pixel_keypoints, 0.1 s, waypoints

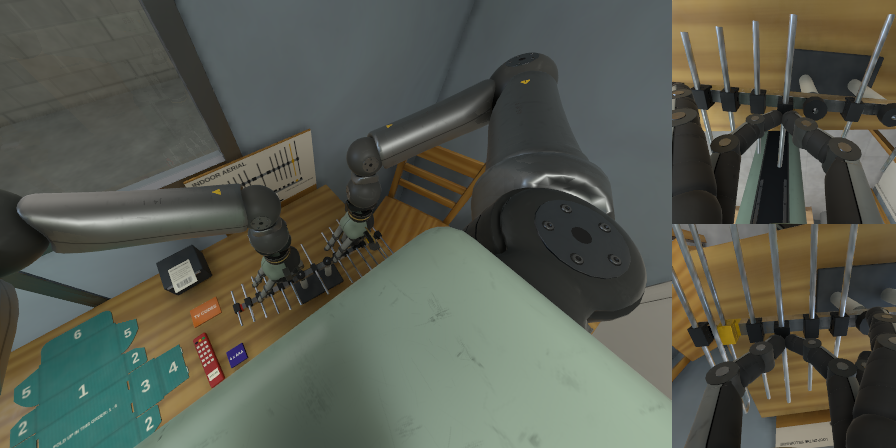R 57 55 691, -2 55 83, -87 40 -29, 0, tips 0 -8 145, 23 81 144, 0 8 147, -23 83 144. L -135 148 631, -2 55 83, 87 -40 29, 0, tips 0 7 145, 23 -88 141, 0 -9 147, -23 -89 140. Base. Camera 765, 0 -54 -84

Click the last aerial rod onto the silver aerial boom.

R521495518521525517513531512t500516491i500500500m500473483r500505496 L445553519457575518447582514t500482490i500498499m500528483r500500500 B500500500
